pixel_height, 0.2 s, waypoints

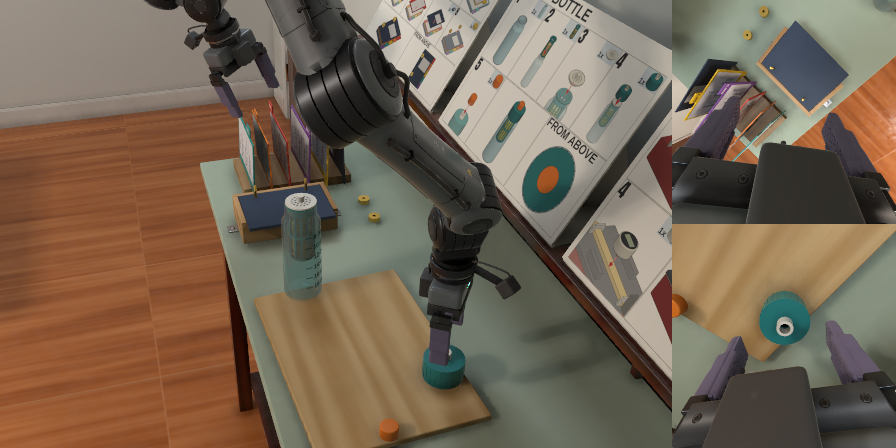R 172 825 935, 0 100 0, 35 0 94, 90. L -162 631 1416, 36 93 4, -63 27 -72, 94. Base. Camera 920, 0 55 84, 100 0 0

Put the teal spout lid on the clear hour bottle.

R445341084500500500500 L253095289 B500500500
